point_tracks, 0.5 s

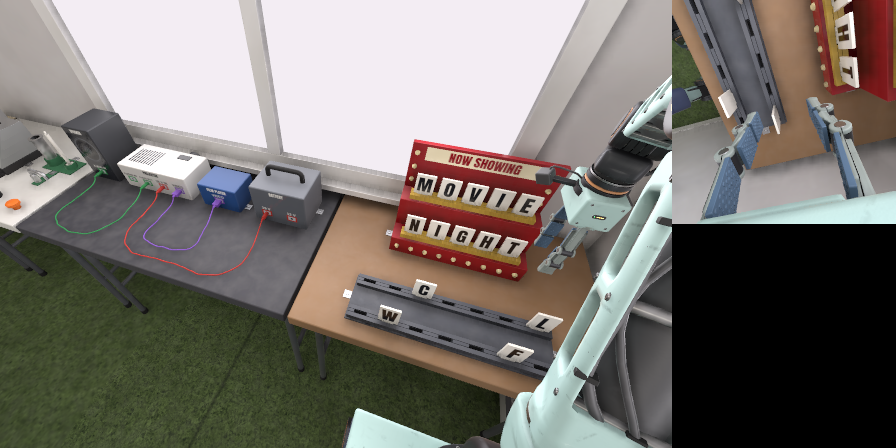R 441 59 627, 1 67 74, 32 -70 64, 60. Base. Camera 752, 0 -68 -74
0: (580.2, 210.6, 0.539)
1: (548.4, 266.1, 0.602)
2: (543.5, 237.0, 0.653)
base: (0.000, 0.000, 0.000)

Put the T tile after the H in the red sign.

done
